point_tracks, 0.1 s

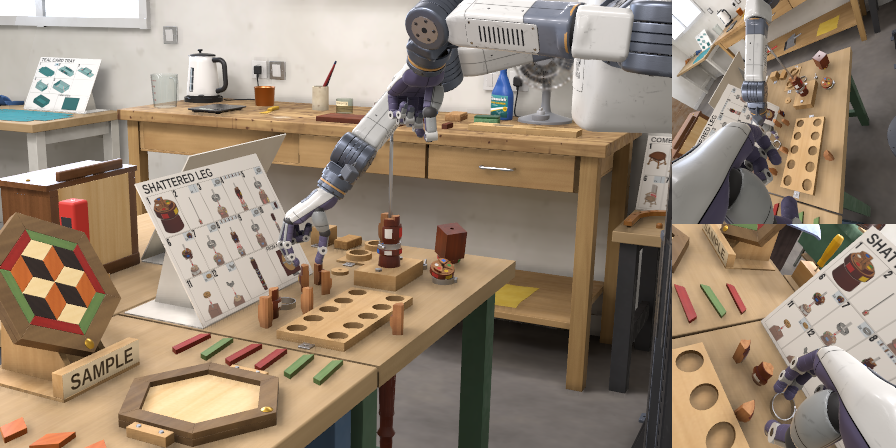R -57 67 1844, 6 99 14, -99 7 -8, 30, tips 15 25 125, 24 69 125, 6 69 125, -10 40 66, -21 39 60. L 140 -131 1498, -1 97 23, 18 23 -96, 23, tips 16 -21 107, 17 -73 108, 6 -44 74, -10 -40 66, -21 -39 59. Base. Camera 587, 0 -97 -23
0: (302.1, 196.5, 1.827)
1: (318.6, 256.3, 1.846)
2: (293.4, 258.2, 1.842)
3: (0.015, 0.025, 0.125)
4: (0.024, 0.069, 0.125)
5: (0.006, 0.069, 0.125)
6: (-0.010, 0.040, 0.066)
7: (-0.021, 0.039, 0.060)
10: (424.7, 64.8, 1.470)
11: (426.3, 143.0, 1.477)
12: (419.2, 139.0, 1.518)
13: (0.016, -0.021, 0.107)
14: (0.017, -0.073, 0.108)
15: (0.006, -0.044, 0.074)
16: (-0.010, -0.040, 0.066)
17: (-0.021, -0.039, 0.059)
base: (0.000, 0.000, 0.000)

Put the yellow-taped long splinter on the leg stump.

0: (307.2, 198.0, 1.826)
1: (320.1, 259.6, 1.829)
2: (294.6, 259.7, 1.830)
3: (0.015, 0.025, 0.124)
6: (-0.010, 0.040, 0.067)
10: (424.9, 64.7, 1.470)
11: (426.4, 142.9, 1.478)
12: (419.4, 139.0, 1.518)
13: (0.017, -0.020, 0.106)
15: (0.007, -0.044, 0.074)
